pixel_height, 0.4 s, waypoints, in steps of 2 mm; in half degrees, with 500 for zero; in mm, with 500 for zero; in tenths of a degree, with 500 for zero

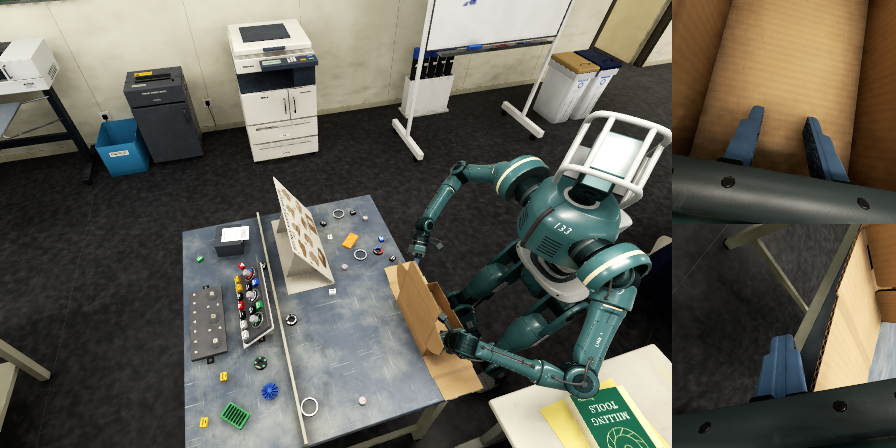R 345 1277 907, -21 68 -71, -17 -74 -66, 0. L 374 1231 596, -16 82 54, 96 0 28, 40. Base. Camera 2009, 1 73 68, 100 -1 0

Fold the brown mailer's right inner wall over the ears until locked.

R411261405512486506555 L435336382498500498499 B500501500
